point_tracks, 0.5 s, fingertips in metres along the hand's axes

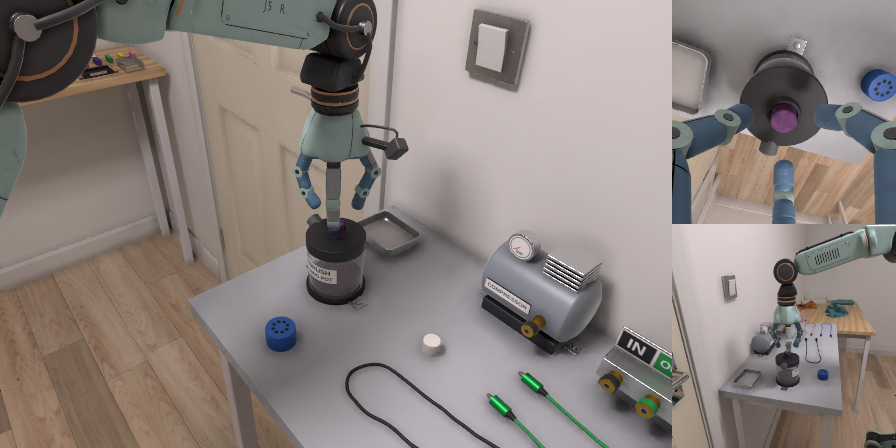R -1 -24 719, 0 82 57, -89 26 -38, 54, tips 0 -35 147, 30 18 146, -30 17 146. Base. Camera 540, 0 -82 -57
0: (334.1, 127.6, 0.651)
1: (356.9, 199.6, 0.733)
2: (311.0, 212.5, 0.705)
3 thumb: (0.000, -0.035, 0.147)
4 index: (0.030, 0.018, 0.146)
5 middle: (-0.030, 0.017, 0.146)
base: (0.000, 0.000, 0.000)

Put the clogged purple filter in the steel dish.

0: (333.7, 135.6, 0.657)
1: (353.7, 206.6, 0.737)
2: (314.0, 218.2, 0.713)
3 thumb: (0.000, -0.030, 0.147)
4 index: (0.026, 0.015, 0.146)
5 middle: (-0.026, 0.015, 0.146)
